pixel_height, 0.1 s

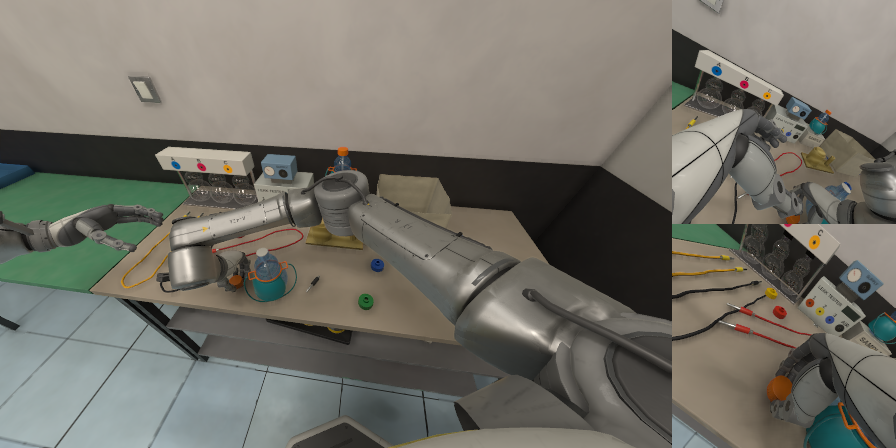R -298 576 383, 0 100 0, 5 0 100, 31, tips 15 26 134, 26 72 136, 6 74 135, -11 68 131. L -463 374 389, 92 39 -2, -2 0 -100, 84, tips 11 -2 134, 25 -101 136, 6 -102 136, -11 -103 132. Base. Head -18 42. Camera 608, 0 67 74, 100 0 0

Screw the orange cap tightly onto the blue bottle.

R231273067500500500485t501514497i498490498m500494498r500500500 L142229233500500500501t500502499i500500499m500500500r500500500 B500500500
